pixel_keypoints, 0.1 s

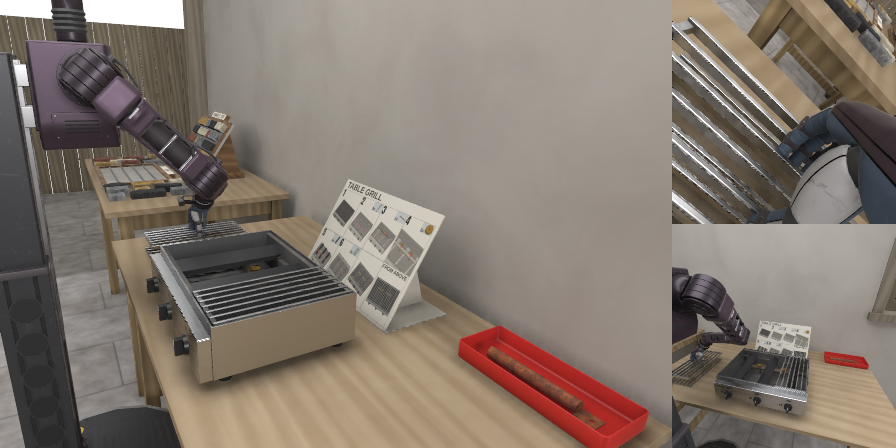R -449 25 1487, -3 95 30, -55 -27 79, 47, tips 13 9 105, 18 69 105, 4 69 105, -11 68 102, -23 65 92. Base. Camera 537, 3 -95 -31

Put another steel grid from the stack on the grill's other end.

R360444475366504479360497472t503540487i499477495m500487497r500494499l500500500 B500500500
